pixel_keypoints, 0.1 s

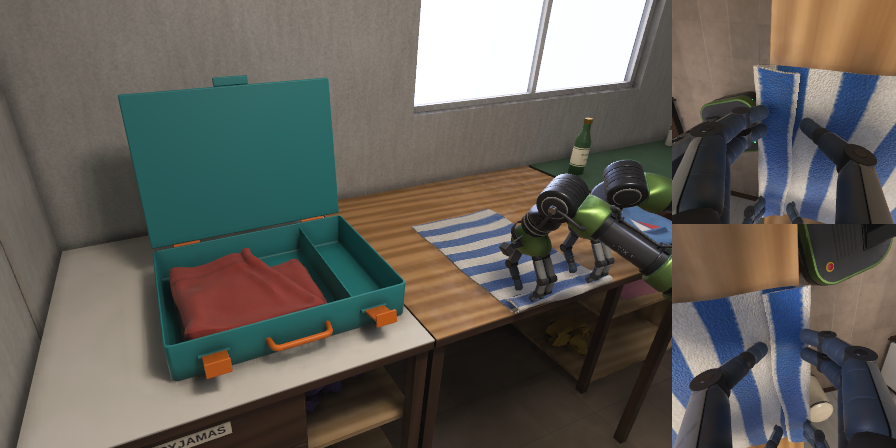R 580 110 1048, 7 94 32, 39 27 -88, 35, tips 0 -27 146, 12 25 147, -12 25 147. L 425 143 990, 8 94 32, -38 -27 88, 34, tips 0 26 146, 12 -25 147, -12 -25 147. Base. Camera 620, -1 -89 -46

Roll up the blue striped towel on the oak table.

R748494504733561503757574496t500497500i500503500m500503500 L691518504680587502701602495t500502500i500498500m500498500 B500500500
